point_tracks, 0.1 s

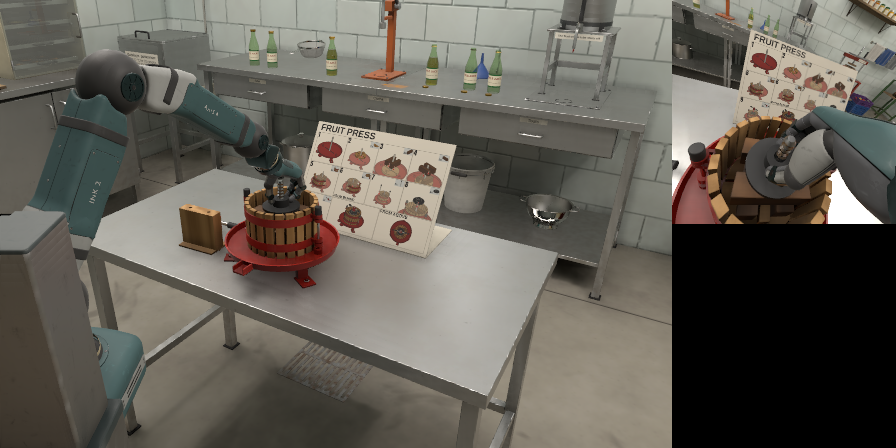R -134 -65 1361, -20 71 67, 82 -25 51, 32, tips 15 23 124, 21 70 125, 4 71 125. Base. Camera 716, 1 -90 -44
0: (286.8, 157.0, 1.280)
1: (270.4, 198.6, 1.347)
2: (289.2, 193.7, 1.374)
3: (0.015, 0.023, 0.124)
4: (0.021, 0.070, 0.125)
5: (0.004, 0.071, 0.125)
base: (0.000, 0.000, 0.000)

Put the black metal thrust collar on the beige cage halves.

0: (286.3, 157.5, 1.280)
1: (272.7, 198.4, 1.351)
2: (286.3, 194.8, 1.370)
3: (0.016, 0.032, 0.122)
4: (0.021, 0.064, 0.124)
5: (0.004, 0.067, 0.124)
